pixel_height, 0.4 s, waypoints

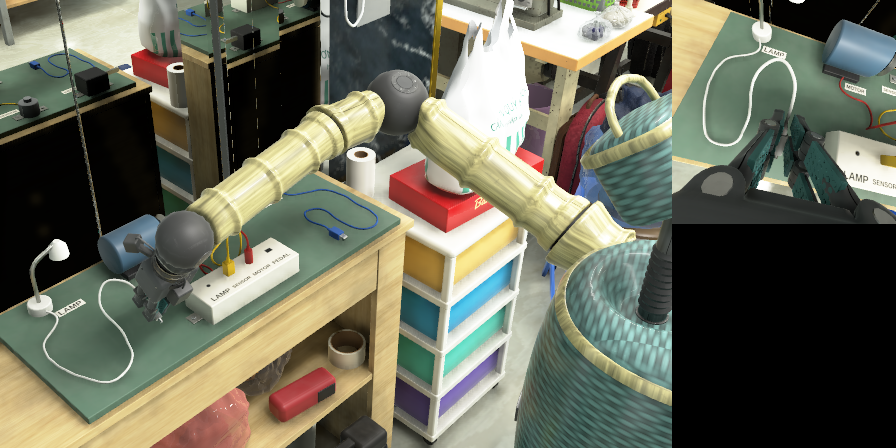R -308 954 1118, -38 85 37, 69 0 72, 11. Base. Camera 1059, 0 58 82, 100 -1 0

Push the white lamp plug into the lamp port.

R180280118537499538489 B500500500
